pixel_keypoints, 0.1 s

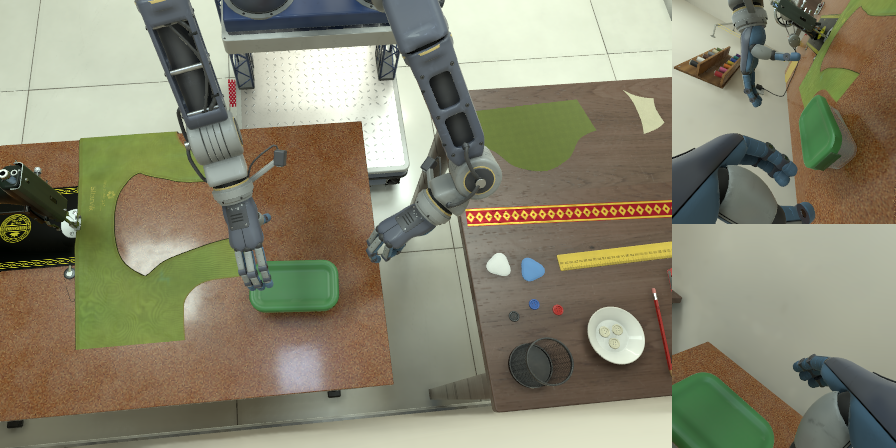R -118 48 890, 26 51 82, 7 84 -54, 81, tips 13 -26 94, 18 105 94, 3 106 96, -11 106 92. L 89 48 918, -15 61 78, 89 -25 37, 27, tips 13 -19 104, 20 -59 105, 5 -59 105, -8 -34 55. Camera 1026, 2 -34 -94

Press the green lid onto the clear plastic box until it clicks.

done
